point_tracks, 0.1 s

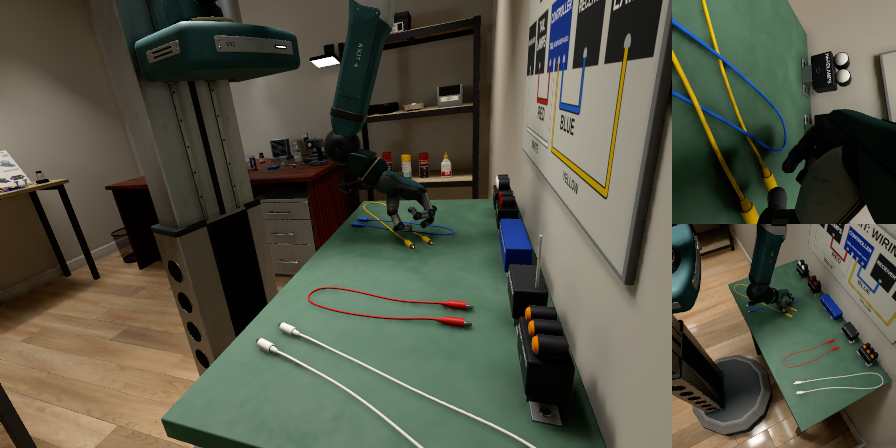R 172 14 716, 27 95 -18, 94 -22 26, 10, tips 18 29 106, 17 65 108, 6 43 74. Base. Camera 298, -12 -94 -33
0: (400.0, 176.6, 0.738)
1: (411.2, 231.3, 0.712)
2: (423.8, 228.1, 0.720)
3: (0.018, 0.029, 0.106)
4: (0.017, 0.065, 0.108)
5: (0.006, 0.043, 0.074)
base: (0.000, 0.000, 0.000)

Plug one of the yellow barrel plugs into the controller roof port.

0: (408.6, 183.3, 0.734)
1: (419.6, 238.5, 0.708)
2: (432.4, 235.3, 0.716)
3: (0.018, 0.029, 0.107)
